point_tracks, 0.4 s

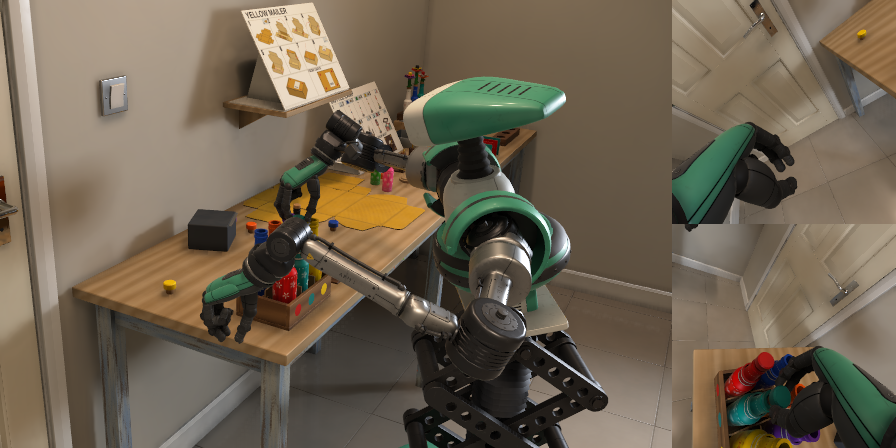R -83 -15 1655, -4 93 36, -93 10 -35, 23, tips 15 28 124, 24 65 125, 6 66 125, -10 43 56, -22 42 51. L -174 182 1241, -5 93 36, 94 17 -30, 13, tips 15 -33 124, 24 -61 125, 6 -61 125, -10 -40 66, -21 -40 59. Base. Camera 822, 5 -93 -36
0: (299.2, 164.3, 1.611)
1: (306.9, 215.2, 1.662)
2: (288.7, 217.0, 1.647)
3: (0.015, 0.028, 0.124)
4: (0.024, 0.065, 0.125)
5: (0.006, 0.066, 0.125)
6: (-0.010, 0.043, 0.056)
7: (-0.022, 0.042, 0.051)
10: (230.8, 266.4, 1.198)
11: (239.4, 334.1, 1.236)
12: (221.8, 329.9, 1.246)
13: (0.015, -0.033, 0.124)
14: (0.024, -0.061, 0.125)
15: (0.006, -0.061, 0.125)
16: (-0.010, -0.040, 0.066)
17: (-0.021, -0.040, 0.059)
base: (0.000, 0.000, 0.000)

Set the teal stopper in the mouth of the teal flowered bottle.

0: (298.8, 170.9, 1.616)
1: (303.3, 221.8, 1.665)
2: (291.5, 223.0, 1.655)
3: (0.016, 0.041, 0.121)
4: (0.023, 0.058, 0.123)
5: (0.006, 0.059, 0.123)
6: (-0.011, 0.043, 0.056)
7: (-0.021, 0.042, 0.051)
